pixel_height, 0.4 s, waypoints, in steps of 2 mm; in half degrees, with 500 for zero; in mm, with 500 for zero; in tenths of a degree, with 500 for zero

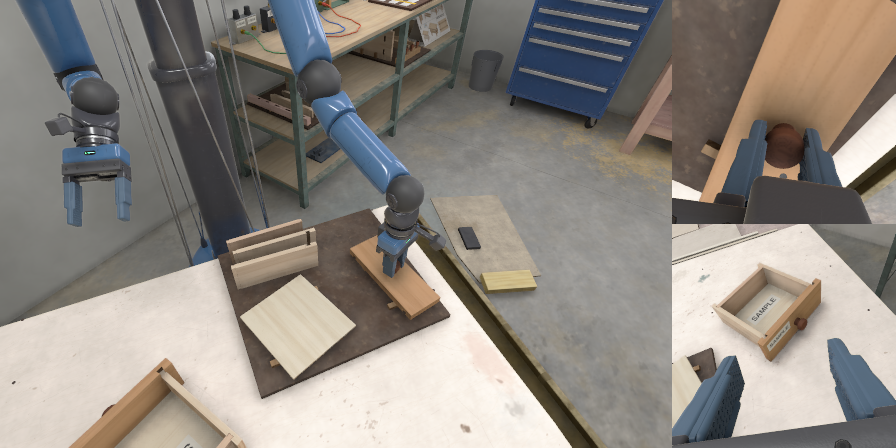R -414 463 491, 13 58 -81, -99 0 -16, 70. L 138 720 588, 0 100 0, 67 0 75, 30. Base. Camera 1511, 0 70 71, 100 0 0

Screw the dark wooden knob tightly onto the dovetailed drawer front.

R114217519515497498476 L393261403500500500470
